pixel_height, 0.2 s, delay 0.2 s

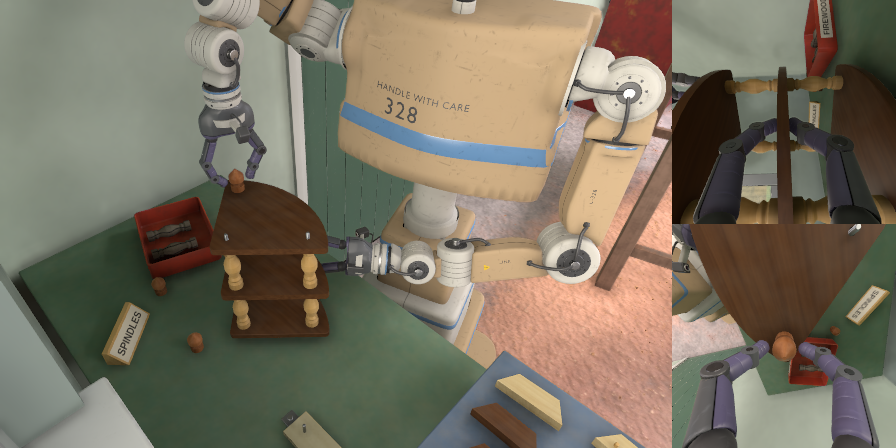R -183 511 721, 0 100 0, -88 0 -47, 34, tips 0 -26 146, 0 25 147. L -76 665 679, -99 -1 11, -1 100 0, 5, tips 0 11 145, 0 -11 146. Base. Camera 802, 0 66 75, 100 0 0

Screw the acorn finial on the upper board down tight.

R235175291500500500494t500505500i500495500 L296251137500500500495t500470481i500542469 B500500500
